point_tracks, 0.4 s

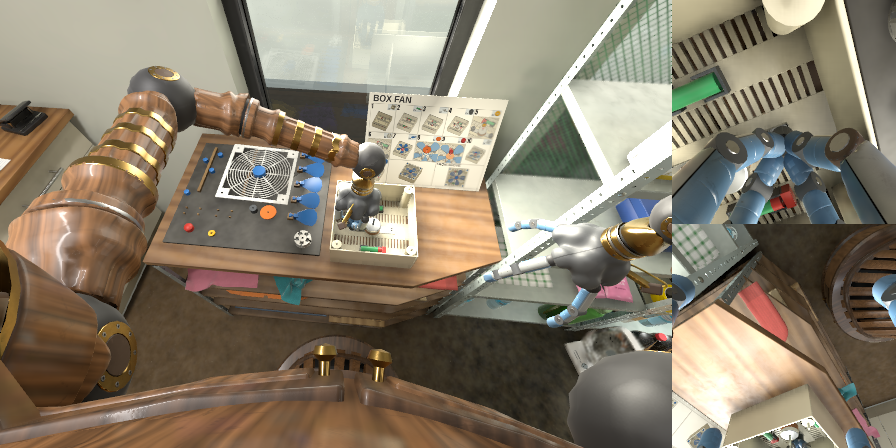R 449 107 637, -14 40 91, -98 8 -18, 195, tips 0 -110 179, 109 0 179, 0 109 179, -109 0 179. L 56 -9 895, -7 49 87, -95 24 -21, 8, tips 0 13 180, 11 0 179, -1 -14 180, -13 0 180. Base. Head 6 60. Camera 820, 0 -49 -87
0: (582.2, 254.4, 0.528)
1: (572.1, 265.1, 0.657)
2: (491.1, 275.7, 0.617)
3: (0.000, -0.110, 0.179)
4: (0.109, 0.000, 0.179)
5: (0.000, 0.109, 0.179)
6: (-0.109, 0.000, 0.179)
10: (357.6, 199.2, 0.791)
11: (348.3, 221.3, 0.892)
12: (356.5, 219.2, 0.898)
13: (0.000, 0.013, 0.180)
14: (0.011, 0.000, 0.179)
15: (-0.001, -0.014, 0.180)
16: (-0.013, 0.000, 0.180)
base: (0.000, 0.000, 0.000)
head: (0.098, 1.050)

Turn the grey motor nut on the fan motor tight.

0: (582.2, 254.5, 0.528)
1: (572.2, 265.2, 0.656)
2: (491.1, 275.8, 0.617)
10: (357.5, 198.6, 0.788)
11: (350.3, 222.6, 0.887)
12: (354.5, 217.4, 0.898)
13: (0.000, 0.012, 0.178)
14: (0.013, 0.000, 0.179)
15: (0.001, -0.012, 0.179)
16: (-0.011, 0.000, 0.179)
head: (0.096, 1.050)
